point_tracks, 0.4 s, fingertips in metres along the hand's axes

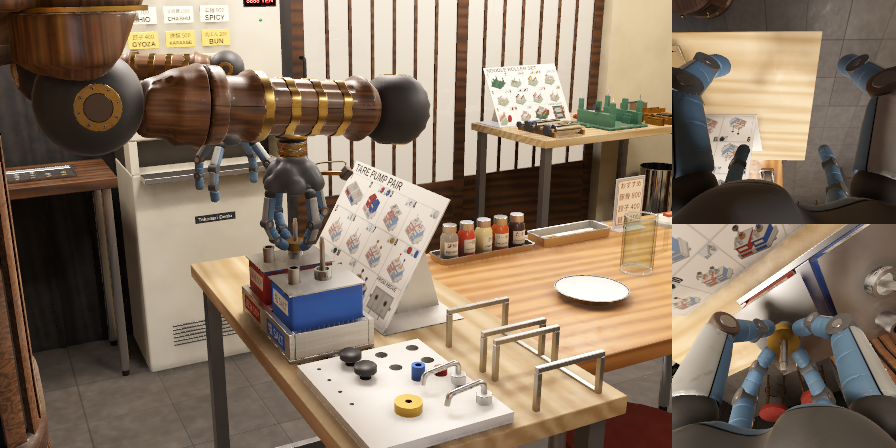R -84 33 1600, 2 96 29, -78 19 -59, 39, tips 0 -30 178, 29 0 177, 0 29 177, -30 -1 177. L -246 -94 1872, 3 96 28, -93 -7 35, 176, tips 0 98 179, 97 0 179, 0 -98 179, -98 0 179. Base. Camera 639, -2 -96 -29
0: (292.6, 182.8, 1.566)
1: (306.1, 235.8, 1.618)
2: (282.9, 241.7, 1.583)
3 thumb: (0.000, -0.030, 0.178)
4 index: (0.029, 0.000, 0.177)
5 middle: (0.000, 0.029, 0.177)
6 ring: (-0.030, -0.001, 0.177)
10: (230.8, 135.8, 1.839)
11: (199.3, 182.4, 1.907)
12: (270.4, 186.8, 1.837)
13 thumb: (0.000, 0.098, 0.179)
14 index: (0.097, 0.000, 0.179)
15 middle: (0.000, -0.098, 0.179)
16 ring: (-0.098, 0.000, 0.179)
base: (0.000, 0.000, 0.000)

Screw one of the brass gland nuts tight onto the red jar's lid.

0: (292.5, 185.7, 1.566)
1: (304.1, 239.6, 1.611)
2: (285.0, 243.3, 1.590)
3 thumb: (0.000, -0.021, 0.173)
4 index: (0.016, -0.001, 0.171)
5 middle: (-0.001, 0.017, 0.171)
6 ring: (-0.016, -0.002, 0.171)
10: (230.7, 135.9, 1.838)
11: (199.1, 182.5, 1.906)
12: (270.3, 186.8, 1.837)
14 index: (0.098, 0.000, 0.179)
15 middle: (0.001, -0.098, 0.179)
16 ring: (-0.098, 0.001, 0.179)
